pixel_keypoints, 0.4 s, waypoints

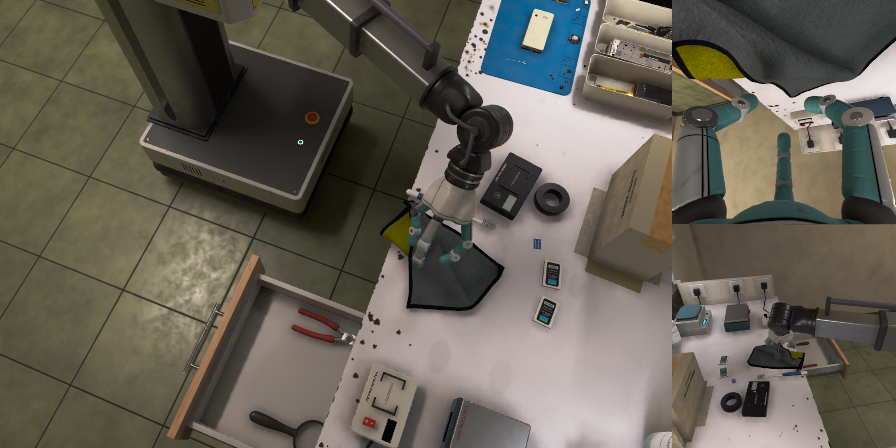R 163 52 960, -29 82 49, 45 57 -69, 57, tips 0 -41 147, 30 17 147, -29 17 147. Camera 1242, 0 -38 -93

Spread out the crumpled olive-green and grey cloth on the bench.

R611523473574581478588617490t500510500i493496500m507495500
